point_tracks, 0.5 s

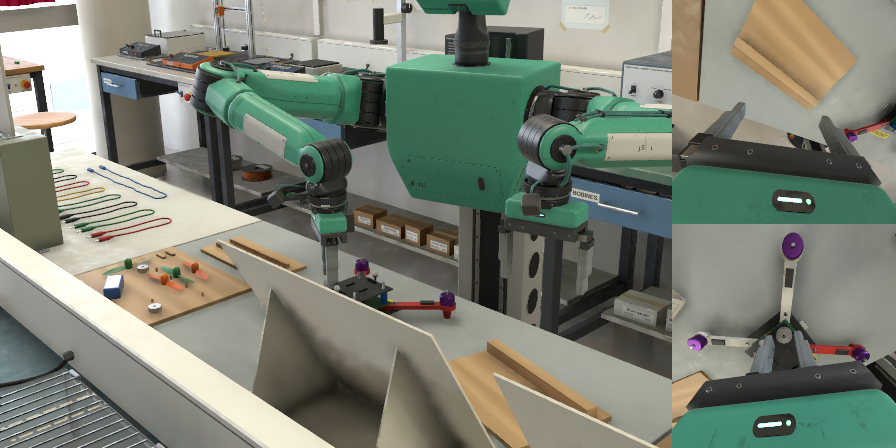R -10 87 1529, 4 94 33, -18 -32 93, 30. L 312 80 1270, 4 94 33, -79 -17 58, 110. Base. Camera 680, -4 -94 -33
0: (326.7, 208.0, 1.489)
1: (331.8, 276.1, 1.505)
2: (326.9, 265.7, 1.552)
10: (545.6, 200.3, 1.230)
11: (503.0, 267.3, 1.308)
12: (583.9, 285.3, 1.232)
base: (0.000, 0.000, 0.000)

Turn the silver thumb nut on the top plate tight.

0: (326.6, 210.2, 1.490)
1: (342.9, 273.6, 1.524)
2: (315.9, 272.1, 1.536)
10: (545.7, 200.4, 1.230)
11: (503.1, 267.5, 1.308)
12: (584.0, 285.4, 1.232)
